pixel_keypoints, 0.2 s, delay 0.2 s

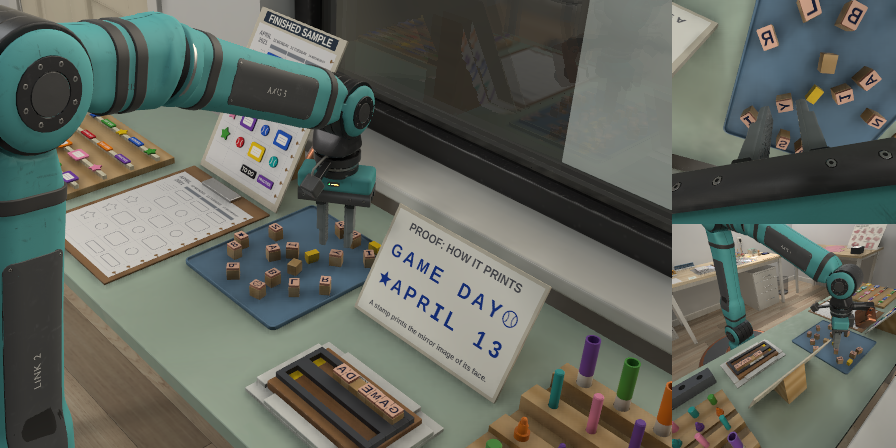R 0 20 1367, -2 85 52, -98 -13 17, 28. Camera 1536, 2 -85 -53

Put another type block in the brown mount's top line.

R501418507515522507486515507
